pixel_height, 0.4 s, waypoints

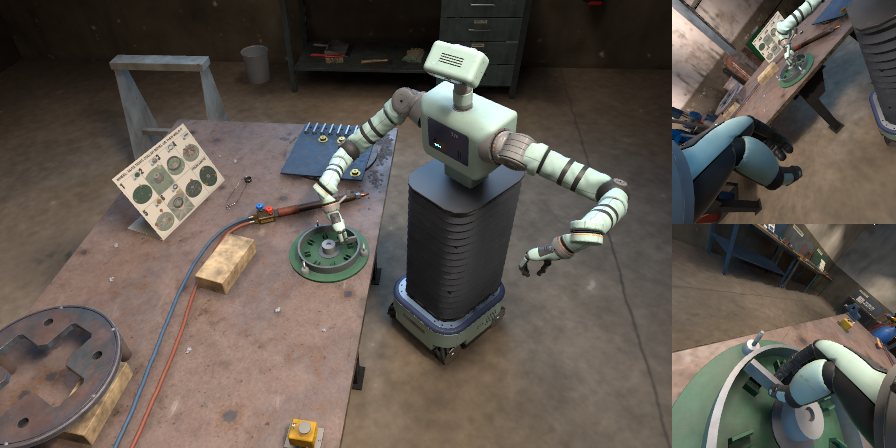R -58 1306 1366, 15 99 2, 18 -1 -98, 4, tips 13 31 104, 18 47 105, 4 48 104. L 491 1119 997, 0 100 0, 98 0 -21, 19, tips 13 -24 104, 18 -56 106, 3 -55 105. Base. Camera 1361, -4 67 74, 100 7 0

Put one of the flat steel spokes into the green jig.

R344242037499500502496t501511496i499491496m500496498 L533271242500500500501t500501500i500500500m500500500 B500500500
